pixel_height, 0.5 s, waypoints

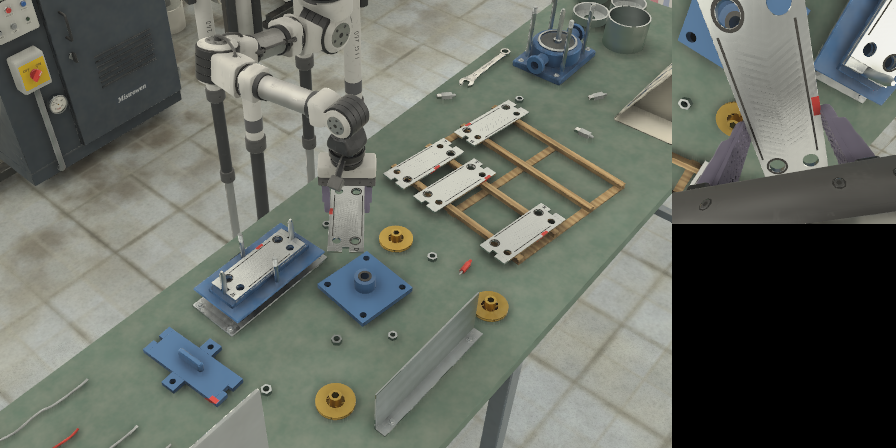R -3 1131 1184, -1 100 0, -100 -1 3, 69. Base. Camera 1280, -2 71 71, 100 2 0

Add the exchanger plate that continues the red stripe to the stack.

R277220150500568501490
